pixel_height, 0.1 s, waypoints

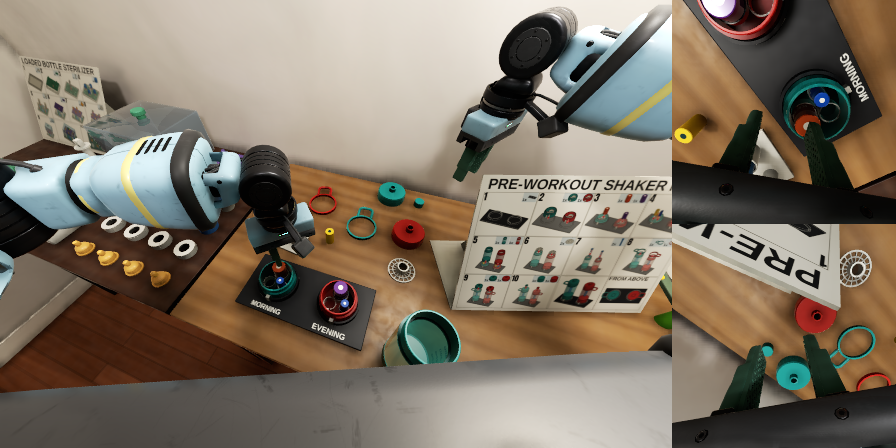R 271 288 380, 0 100 0, -81 0 -58, 38. L -98 413 251, 1 100 -1, -92 0 -40, 42. Base. Camera 518, 0 77 63, 100 0 0

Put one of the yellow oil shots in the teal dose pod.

R466169230500500500500 L304238107501530500504 B501500500
